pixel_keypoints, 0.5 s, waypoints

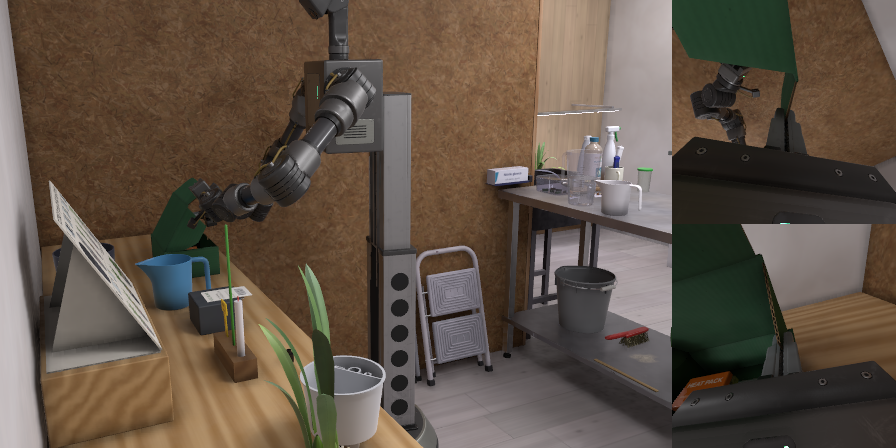R -525 -17 2210, -91 22 -35, -39 -20 90, 2. L -416 -96 1992, -41 -21 89, -54 -73 -42, 2. Base. Camera 624, -2 -97 -23

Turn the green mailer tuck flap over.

R380479500347491502346490498 L377471504367458505368464503 B500500500
